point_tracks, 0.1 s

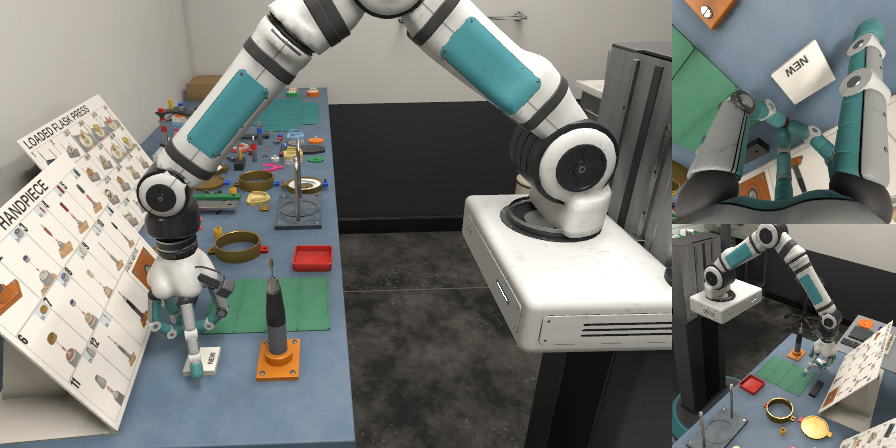R -235 174 855, 1 90 44, -100 2 0, 7, tips 0 -10 132, 101 -33 139, 7 10 132, -7 10 132, -102 -33 138. Base. Camera 558, -1 -90 -44
0: (179.8, 266.4, 0.802)
1: (198.9, 329.8, 0.855)
2: (182.1, 330.1, 0.855)
3: (0.000, -0.010, 0.132)
4: (0.101, -0.033, 0.139)
5: (0.007, 0.010, 0.132)
6: (-0.007, 0.010, 0.132)
7: (-0.102, -0.033, 0.138)
base: (0.000, 0.000, 0.000)

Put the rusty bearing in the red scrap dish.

0: (190.5, 248.5, 0.813)
1: (207.1, 312.0, 0.867)
2: (194.8, 312.8, 0.865)
3: (0.000, 0.005, 0.118)
4: (0.100, -0.032, 0.140)
5: (-0.003, -0.002, 0.119)
6: (0.003, -0.002, 0.119)
7: (-0.096, -0.031, 0.142)
